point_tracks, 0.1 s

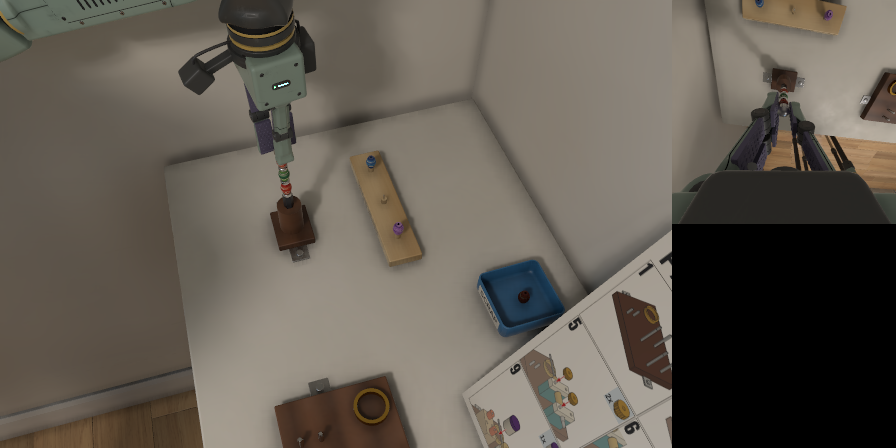R -64 -92 718, 4 59 81, 40 73 -55, 13. Camera 1495, -4 -59 -81
0: (265.4, 58.2, 0.621)
1: (273.7, 132.7, 0.727)
2: (283.7, 152.0, 0.709)

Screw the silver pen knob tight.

0: (265.5, 58.2, 0.621)
1: (277.2, 135.9, 0.724)
2: (280.1, 148.6, 0.712)
